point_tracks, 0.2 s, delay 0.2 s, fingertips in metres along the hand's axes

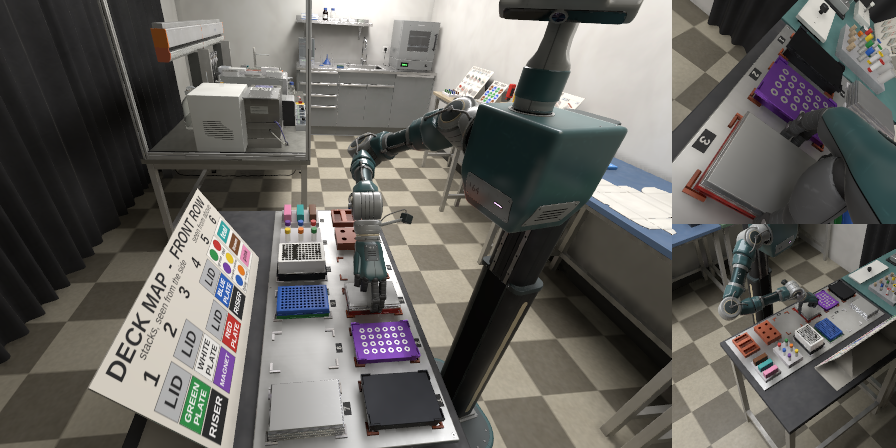R 92 175 802, -6 83 55, 11 56 -82, 82, tips 15 -1 124, 23 96 125, 6 96 125, -10 43 56, -22 41 51. Base. Camera 613, 5 -83 -55
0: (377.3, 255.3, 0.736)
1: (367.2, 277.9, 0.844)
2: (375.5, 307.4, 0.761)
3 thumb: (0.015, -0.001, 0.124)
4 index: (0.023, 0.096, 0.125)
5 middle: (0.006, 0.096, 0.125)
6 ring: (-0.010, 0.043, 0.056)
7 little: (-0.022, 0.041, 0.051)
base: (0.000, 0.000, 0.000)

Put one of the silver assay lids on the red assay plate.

0: (377.0, 258.3, 0.740)
1: (367.6, 282.4, 0.842)
2: (374.6, 307.6, 0.771)
3 thumb: (0.016, 0.019, 0.124)
4 index: (0.023, 0.086, 0.126)
5 middle: (0.006, 0.086, 0.125)
6 ring: (-0.010, 0.044, 0.055)
7 little: (-0.021, 0.041, 0.052)
